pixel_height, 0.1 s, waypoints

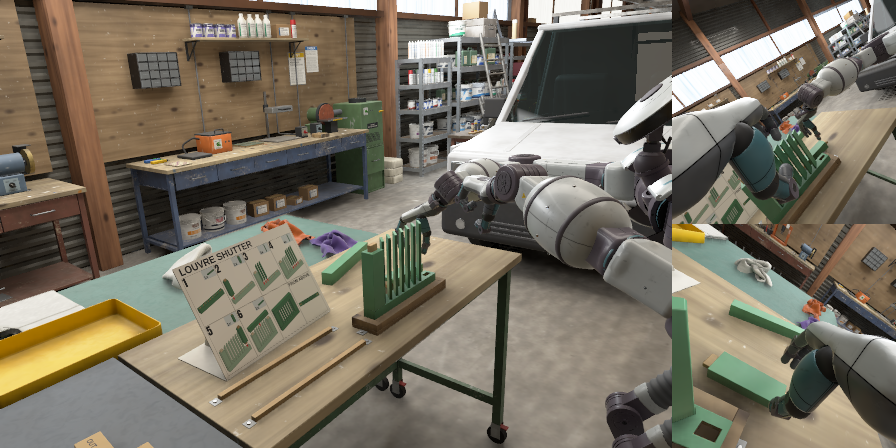R 232 593 1606, -6 100 1, -75 -5 65, 66, tips 21 15 153, 30 101 155, 6 101 155. L 324 383 1223, -16 87 47, 30 50 -81, 29, tips 24 -24 133, 24 -92 135, 9 -54 92. Base. Camera 708, -2 30 95, 100 6 0

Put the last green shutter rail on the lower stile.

R412252087500500500501t500501500i500500500m500500500 L469217324500500501501t500500500i500500500m500500499 B499500500
